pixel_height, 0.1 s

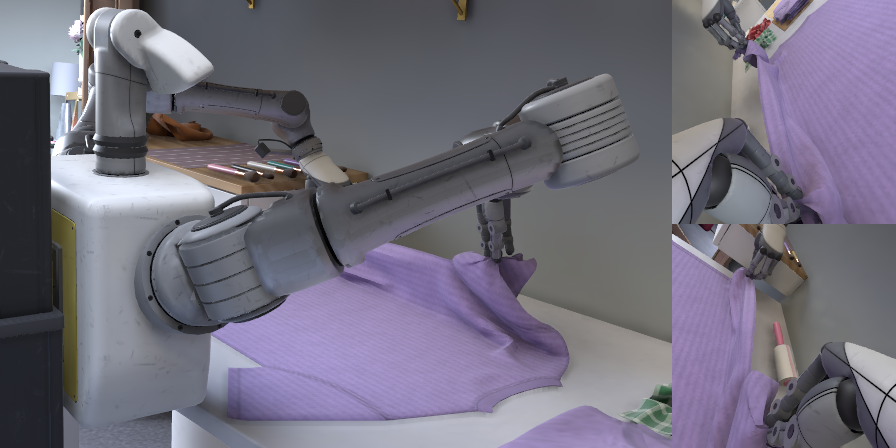R 275 356 1384, 15 98 10, -18 -7 98, 0, tips 17 41 135, 25 53 135, 8 55 136, -11 52 132. L 8 414 1721, 10 98 15, -73 -3 68, 0, tips 17 -42 134, 26 -55 136, 2 -53 135, -11 -49 130. Base. Camera 506, 1 23 97, 100 -6 0

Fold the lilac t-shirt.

R494249151500500500501t507546475i492476487m497485492r500500500 L327226093t505460478i493525488m504512493r500497501 B500500500
